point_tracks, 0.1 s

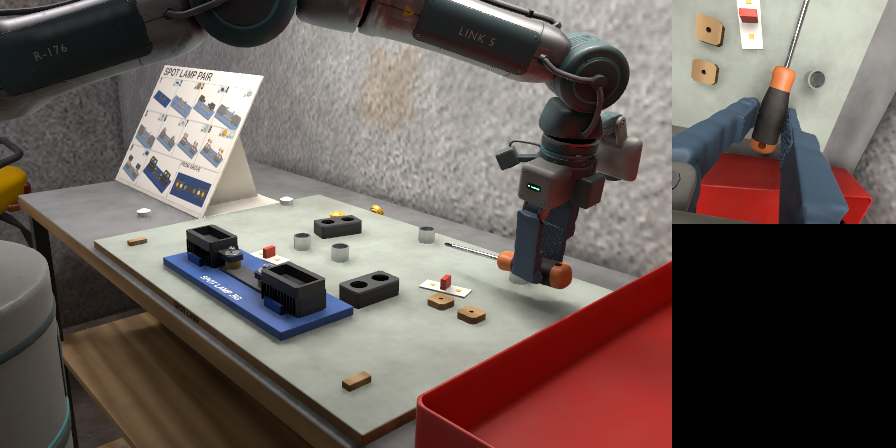R 271 51 815, -1 88 47, 77 -29 57, 32. Base. Camera 362, 0 -95 -30
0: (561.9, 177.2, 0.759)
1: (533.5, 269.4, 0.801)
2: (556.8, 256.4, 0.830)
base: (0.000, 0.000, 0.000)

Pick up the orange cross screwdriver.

0: (542.3, 139.8, 0.770)
1: (514.9, 234.4, 0.801)
2: (537.0, 226.9, 0.829)
